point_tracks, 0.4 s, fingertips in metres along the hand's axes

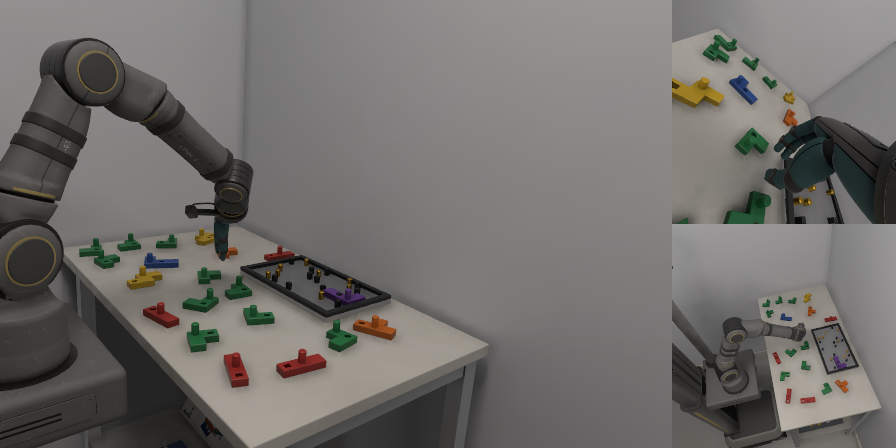R -241 59 1120, -9 94 34, -25 -35 90, 23, tips 13 22 104, 20 58 106, 6 57 105. Base. Camera 435, 7 -97 -25
0: (222.3, 196.9, 1.079)
1: (221.9, 254.9, 1.100)
2: (220.8, 246.8, 1.139)
3 thumb: (0.013, 0.022, 0.104)
4 index: (0.020, 0.058, 0.106)
5 middle: (0.006, 0.057, 0.105)
base: (0.000, 0.000, 0.000)

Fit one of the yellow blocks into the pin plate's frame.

0: (159.1, 193.6, 1.091)
1: (160.1, 251.1, 1.112)
2: (158.8, 243.5, 1.149)
3 thumb: (0.013, 0.021, 0.104)
